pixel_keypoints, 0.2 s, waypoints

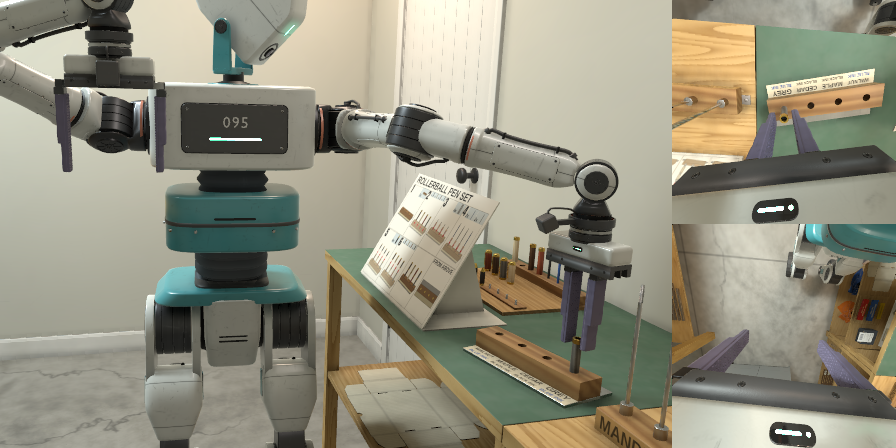R -351 -95 1042, -3 98 21, 98 -1 20, 128. L 392 185 1066, -3 98 20, -46 -20 86, 29. Base. Camera 486, 3 -98 -21

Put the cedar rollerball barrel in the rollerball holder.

R276294500 L748541499729641499752656499 B500500500
